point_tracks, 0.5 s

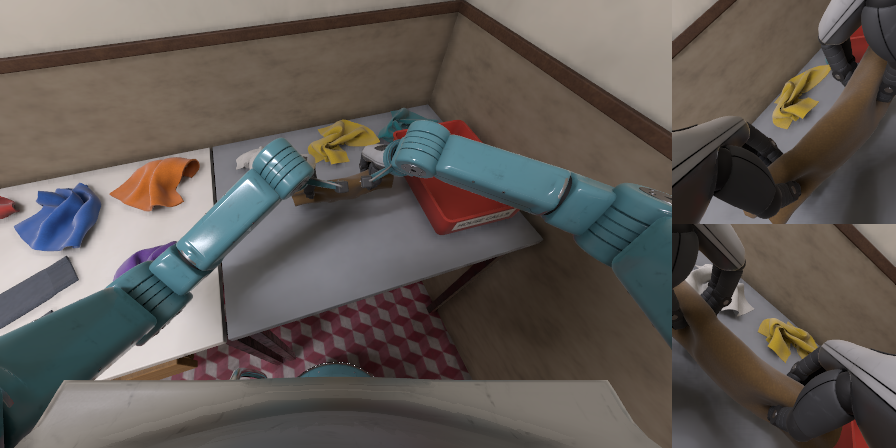R 78 -96 615, -6 52 85, -27 -83 49, 2, tips 15 42 122, 21 59 124, 5 58 124. L -59 -73 601, 5 50 86, 7 86 -51, 1, tips 16 -41 122, 21 -57 124, 4 -58 124. Base. Head 0 57. Camera 554, 0 -54 -84
0: (378.2, 143.1, 0.513)
1: (369.5, 186.3, 0.609)
2: (366.4, 179.4, 0.620)
3: (0.015, 0.042, 0.122)
4: (0.021, 0.059, 0.124)
5: (0.005, 0.058, 0.124)
10: (301.3, 153.6, 0.498)
11: (309.8, 195.2, 0.596)
12: (309.6, 188.0, 0.606)
13: (0.016, -0.041, 0.122)
14: (0.021, -0.057, 0.124)
15: (0.004, -0.058, 0.124)
base: (0.000, 0.000, 0.000)
head: (-0.001, 1.000)

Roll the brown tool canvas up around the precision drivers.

0: (381.0, 153.5, 0.488)
1: (370.9, 196.0, 0.586)
2: (370.0, 188.8, 0.596)
3: (0.016, 0.050, 0.119)
4: (0.020, 0.052, 0.122)
5: (0.005, 0.057, 0.123)
10: (300.6, 149.9, 0.494)
11: (308.4, 192.7, 0.591)
12: (310.4, 185.9, 0.601)
13: (0.017, -0.050, 0.119)
14: (0.020, -0.050, 0.122)
15: (0.004, -0.055, 0.123)
